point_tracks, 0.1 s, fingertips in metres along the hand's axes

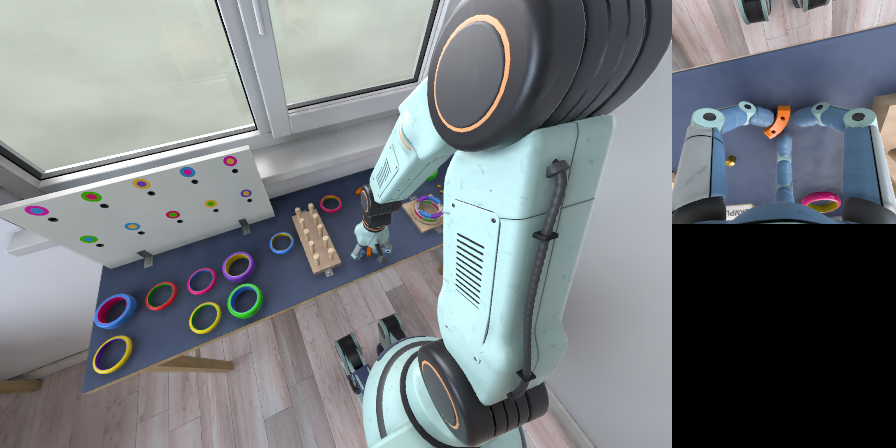R 100 83 713, 0 56 83, -95 -26 17, 26, tips 0 -21 132, 18 10 133, -18 11 132. Base. Camera 640, 0 -56 -83
0: (371.4, 228.9, 0.614)
1: (373.3, 251.2, 0.709)
2: (359.3, 247.2, 0.717)
3 thumb: (0.000, -0.021, 0.132)
4 index: (0.018, 0.010, 0.133)
5 middle: (-0.018, 0.011, 0.132)
base: (0.000, 0.000, 0.000)

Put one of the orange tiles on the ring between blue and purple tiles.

0: (371.4, 228.9, 0.614)
1: (371.8, 250.8, 0.710)
2: (360.8, 247.7, 0.716)
3 thumb: (0.000, -0.016, 0.132)
4 index: (0.014, 0.007, 0.133)
5 middle: (-0.014, 0.008, 0.132)
